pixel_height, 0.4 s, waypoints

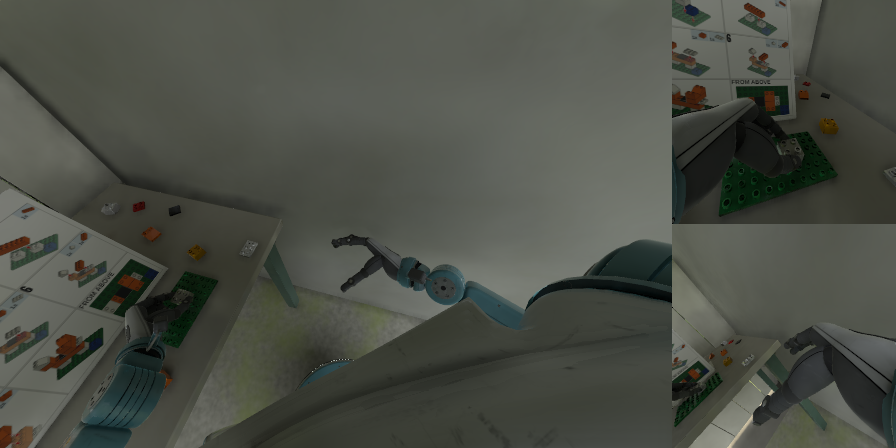R 12 482 230, -93 34 -17, -16 5 99, 96, tips 15 -12 123, 21 106 124, 4 106 125. L -366 525 162, 17 67 72, 97 2 -25, 15, tips 15 -25 124, 15 -66 125, 7 -45 63. Base. Camera 558, 0 81 58, 100 0 0

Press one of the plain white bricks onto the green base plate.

R340262077500501500500 L177297029500500500485t502476492i504524491m500500500 B500500500
